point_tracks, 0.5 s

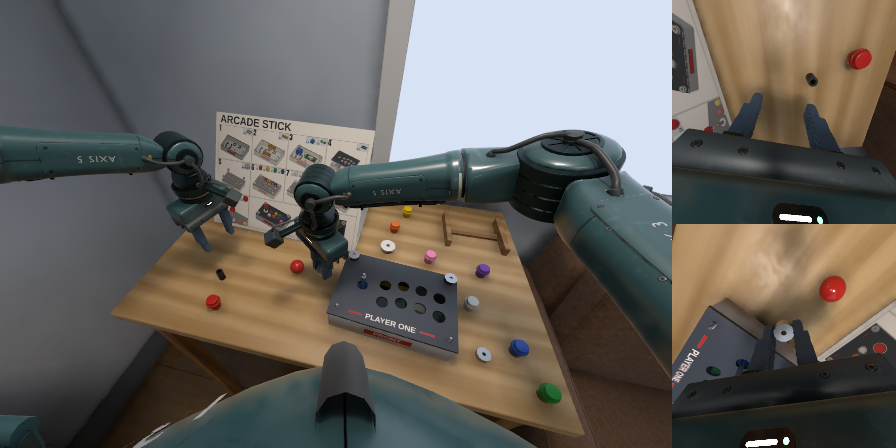R -30 95 540, 0 72 69, -62 -55 57, 23. L -268 30 574, 0 72 69, -52 59 -62, 54. Base. Camera 511, 0 -72 -69
0: (318.8, 227.7, 0.457)
1: (327.2, 274.0, 0.528)
2: (315.4, 261.0, 0.552)
10: (196.9, 193.8, 0.492)
11: (203.3, 246.8, 0.552)
12: (229.7, 226.4, 0.597)
base: (0.000, 0.000, 0.000)

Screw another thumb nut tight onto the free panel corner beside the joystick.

0: (335.9, 250.0, 0.384)
1: (343.6, 294.0, 0.464)
2: (327.2, 290.2, 0.470)
10: (196.9, 193.8, 0.491)
11: (203.3, 246.8, 0.551)
12: (229.7, 226.4, 0.597)
